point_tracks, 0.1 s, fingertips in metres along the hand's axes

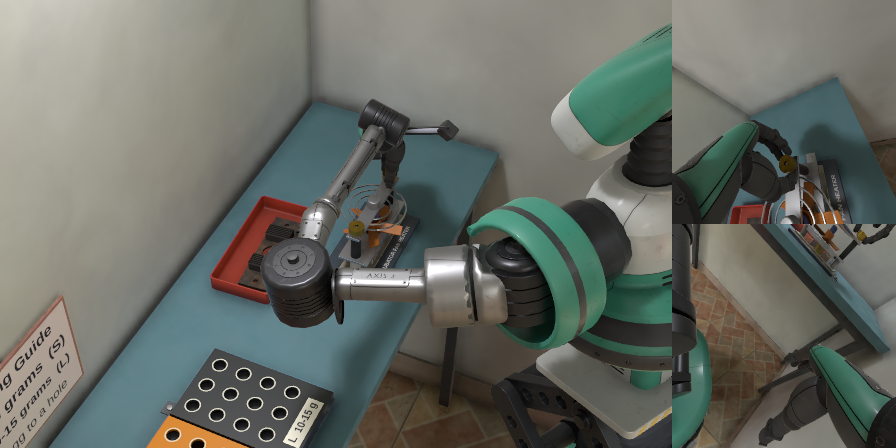R 465 98 1944, 0 71 70, -99 -12 12, 96, tips 15 -12 123, 21 106 124, 4 106 125, -12 107 122, -28 104 102. L 94 -88 1816, 0 72 69, -6 69 -72, 25, tips 14 -27 124, 23 -67 125, 6 -67 125, -10 -42 57, -22 -42 52. Base. Camera 2123, 0 -71 -70
0: (596.5, 230.2, 1.860)
1: (617.0, 279.7, 1.937)
2: (553.7, 271.8, 1.951)
3 thumb: (0.015, -0.012, 0.123)
4 index: (0.021, 0.106, 0.124)
5 middle: (0.004, 0.106, 0.125)
6 ring: (-0.012, 0.107, 0.122)
7 little: (-0.028, 0.104, 0.102)
10: (392.0, 118.0, 1.732)
11: (388.8, 181.1, 1.800)
12: (389.3, 164.2, 1.832)
13 thumb: (0.014, -0.027, 0.124)
14 index: (0.023, -0.067, 0.125)
15 middle: (0.006, -0.067, 0.125)
16 ring: (-0.010, -0.042, 0.057)
17 little: (-0.022, -0.042, 0.052)
base: (0.000, 0.000, 0.000)

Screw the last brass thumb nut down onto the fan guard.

0: (596.6, 230.3, 1.860)
1: (617.0, 279.8, 1.937)
2: (553.8, 272.0, 1.951)
6 ring: (-0.013, 0.107, 0.122)
10: (391.8, 117.8, 1.732)
11: (394.5, 179.9, 1.802)
12: (383.3, 164.3, 1.831)
13 thumb: (0.015, -0.027, 0.124)
15 middle: (0.006, -0.066, 0.125)
16 ring: (-0.010, -0.042, 0.058)
17 little: (-0.021, -0.041, 0.053)
